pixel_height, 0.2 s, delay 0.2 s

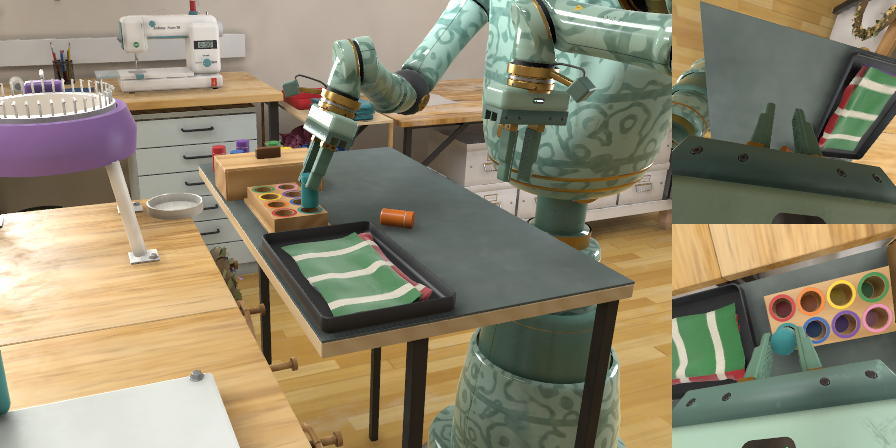R -43 340 1110, -36 92 -14, -36 0 93, 29. L 258 276 942, -9 100 -4, -93 -9 -35, 24. Base. Camera 427, 0 35 94, 100 -1 0

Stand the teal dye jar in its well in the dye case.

R308185076500500500497 L514171152 B500500500
